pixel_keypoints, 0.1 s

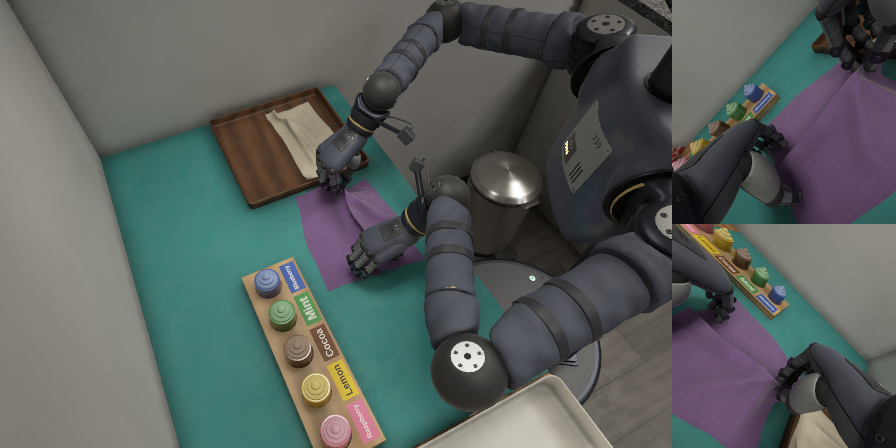R 9 -82 1017, -1 58 82, -81 47 -35, 0, tips 16 41 123, 22 55 126, 4 57 125, -13 51 122, -28 53 109. L 82 70 955, -1 57 82, 98 -17 13, 62, tips 14 -7 125, 21 -82 126, 4 -85 125, -12 -83 122, -28 -85 110. Base. Camera 837, 0 -57 -82

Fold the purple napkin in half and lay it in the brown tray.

R503383500505440499500444501t500510497i499492497m500498499r500500500l500500500 L544502502552548501524555503t502484499i500504499m500506499r500504500l500503500
